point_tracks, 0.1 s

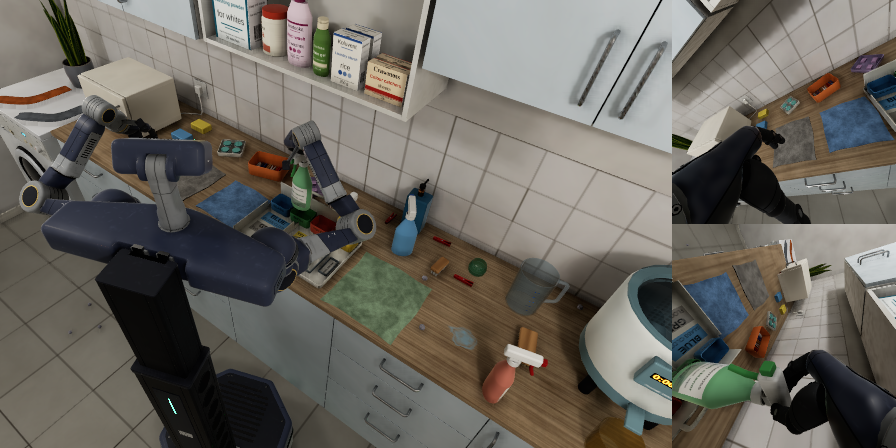R -109 -241 1446, 34 27 90, -76 -48 43, 19, tips 15 29 124, 24 63 126, 7 63 125, -11 43 56, -22 42 50. L -634 -243 1415, -6 72 70, -26 66 -70, 96, tips 15 12 123, 24 -105 124, 6 -106 125, -10 -40 66, -21 -38 60. Base. Camera 1197, 7 -71 -70
0: (287.6, 136.5, 1.338)
1: (307.2, 154.7, 1.438)
2: (298.9, 150.1, 1.454)
3: (0.015, 0.029, 0.124)
4: (0.024, 0.063, 0.126)
5: (0.007, 0.063, 0.125)
6: (-0.011, 0.043, 0.056)
7: (-0.022, 0.042, 0.050)
10: (135.6, 118.2, 1.332)
11: (134.8, 159.7, 1.375)
12: (154.8, 141.0, 1.456)
13: (0.015, 0.012, 0.123)
14: (0.024, -0.105, 0.124)
15: (0.006, -0.106, 0.125)
16: (-0.010, -0.040, 0.066)
17: (-0.021, -0.038, 0.060)
base: (0.000, 0.000, 0.000)

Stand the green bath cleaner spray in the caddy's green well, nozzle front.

0: (288.2, 143.6, 1.380)
1: (304.6, 159.4, 1.486)
2: (299.4, 156.8, 1.495)
3: (0.016, 0.050, 0.117)
4: (0.022, 0.051, 0.122)
5: (0.006, 0.053, 0.122)
6: (-0.010, 0.043, 0.056)
7: (-0.021, 0.041, 0.051)
10: (135.8, 118.2, 1.332)
11: (134.9, 159.8, 1.375)
12: (155.0, 141.0, 1.457)
14: (0.023, -0.106, 0.124)
